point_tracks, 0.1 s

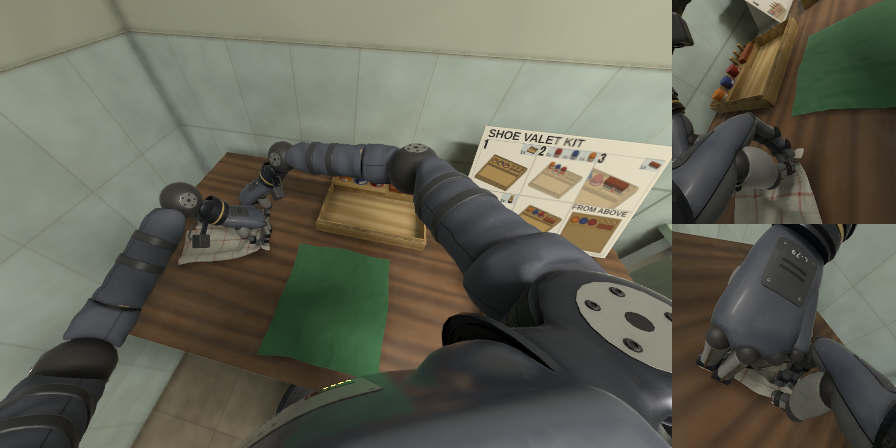R -231 -21 687, 0 62 79, -99 12 -9, 0, tips 15 34 124, 21 49 125, 6 48 125, -10 40 59, -21 40 53. L -216 48 632, 0 61 79, -91 32 -25, 0, tips 15 -41 124, 23 -56 124, 8 -53 125, -10 -41 57, -21 -41 52. Base. Head -22 52. Camera 580, 0 -62 -79
0: (247.7, 187.1, 0.593)
1: (263.1, 215.8, 0.688)
2: (256.4, 216.6, 0.686)
3: (0.015, 0.034, 0.124)
4: (0.021, 0.049, 0.125)
5: (0.006, 0.048, 0.125)
6: (-0.010, 0.040, 0.059)
7: (-0.021, 0.040, 0.053)
10: (245.2, 212.2, 0.537)
11: (255.0, 241.1, 0.630)
12: (262.1, 238.7, 0.635)
13: (0.015, -0.041, 0.124)
14: (0.023, -0.056, 0.124)
15: (0.008, -0.053, 0.125)
16: (-0.010, -0.041, 0.057)
17: (-0.021, -0.041, 0.052)
base: (0.000, 0.000, 0.000)
head: (-0.390, 0.907)

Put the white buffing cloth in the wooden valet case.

0: (247.3, 186.4, 0.592)
1: (262.8, 215.2, 0.687)
2: (256.1, 216.0, 0.685)
3: (0.018, 0.057, 0.114)
4: (0.020, 0.036, 0.119)
5: (0.005, 0.037, 0.118)
6: (-0.010, 0.041, 0.057)
7: (-0.021, 0.041, 0.051)
10: (244.5, 211.6, 0.536)
11: (254.5, 240.7, 0.628)
12: (261.6, 238.3, 0.633)
13: (0.018, -0.067, 0.113)
14: (0.021, -0.048, 0.121)
15: (0.005, -0.040, 0.118)
16: (-0.011, -0.042, 0.056)
head: (-0.389, 0.907)
